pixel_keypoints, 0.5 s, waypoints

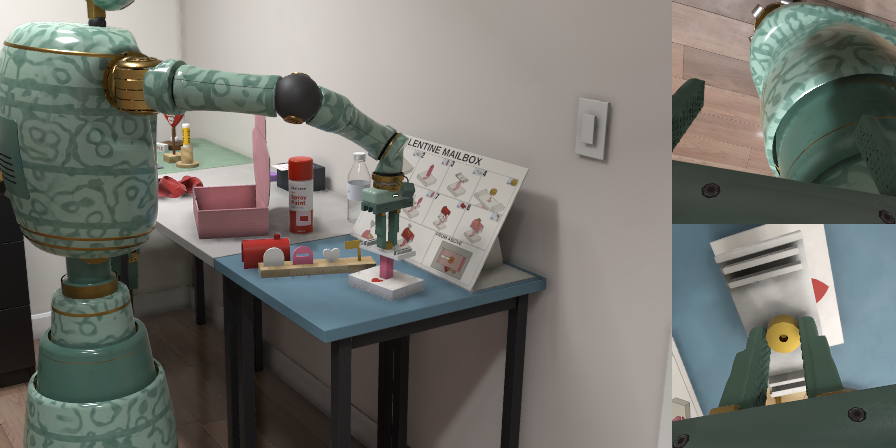R 111 37 1998, 0 96 27, -77 17 -61, 23. L -533 135 2313, -1 96 28, 55 24 -80, 110. Base. Camera 1484, 0 -96 -28

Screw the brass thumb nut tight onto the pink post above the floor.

R550444500563523494536523506 L286510500299589500280567500 B500501500
